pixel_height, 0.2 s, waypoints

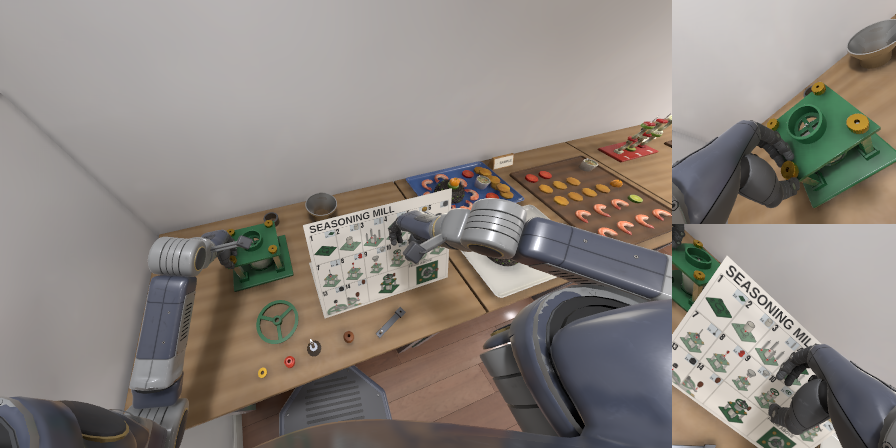R 162 460 288, 1 100 0, -41 0 91, 33, tips 15 23 124, 24 71 125, 6 71 125, -10 40 66, -21 39 60. L -295 553 312, -1 100 0, 29 0 -96, 22, tips 16 -25 125, 25 -62 125, 6 -62 125, -10 -42 56, -22 -42 51. Base. Camera 691, 0 79 62, 100 0 0

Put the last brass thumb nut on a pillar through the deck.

R399244239500498500501t500500500i500500500m500500500r500500500l500500500 L229257142500500500511t500506500i500492500m500490500r500501502l500501501 B500500500
